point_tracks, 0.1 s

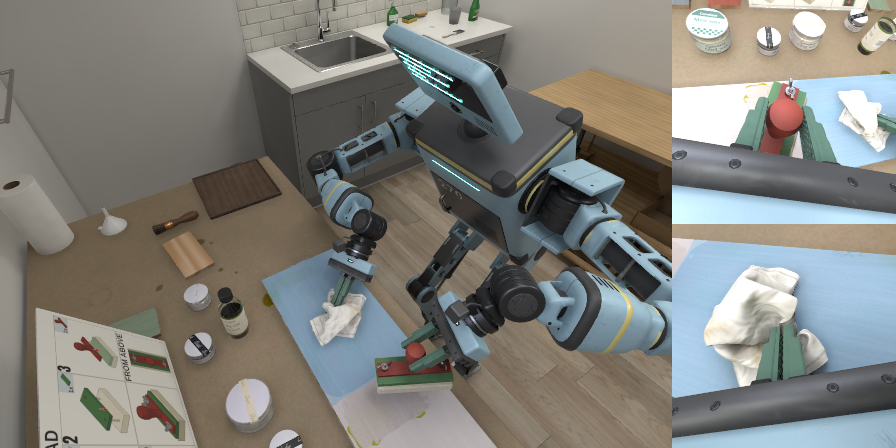R 4 194 981, -39 92 -1, -83 -34 44, 2. L 138 235 688, -72 60 36, -19 -67 72, 34. Base. Camera 845, -4 -73 -68
0: (354.7, 255.8, 0.982)
1: (340.1, 301.1, 0.976)
2: (333.0, 297.4, 0.985)
10: (468.7, 319.9, 0.645)
11: (407.4, 340.6, 0.708)
12: (417.6, 368.0, 0.669)
base: (0.000, 0.000, 0.000)

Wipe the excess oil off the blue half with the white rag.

0: (366.1, 270.6, 0.950)
1: (352.2, 318.0, 0.942)
2: (345.0, 314.5, 0.950)
10: (468.9, 319.9, 0.644)
11: (410.5, 348.9, 0.695)
12: (414.3, 359.1, 0.680)
